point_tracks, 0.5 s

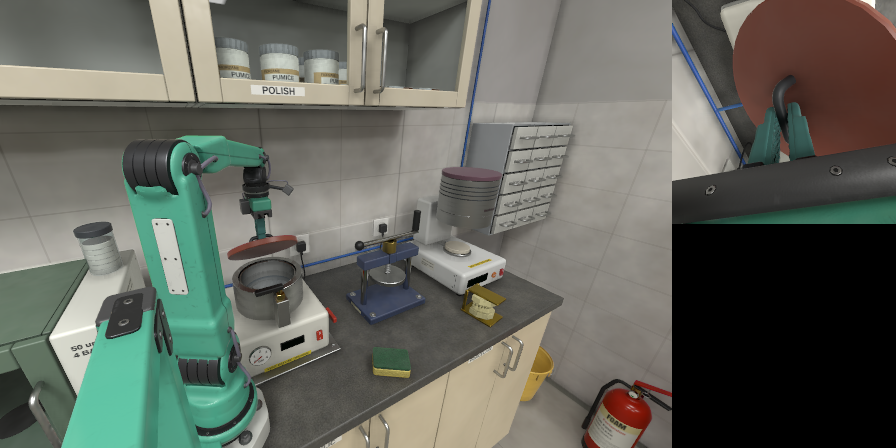R -211 37 769, 0 94 35, 46 31 -83, 10. Camera 625, 0 -93 -37
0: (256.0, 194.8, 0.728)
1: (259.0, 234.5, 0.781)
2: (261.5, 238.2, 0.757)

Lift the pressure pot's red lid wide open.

0: (253.1, 187.7, 0.740)
1: (256.7, 227.3, 0.793)
2: (258.4, 229.7, 0.776)
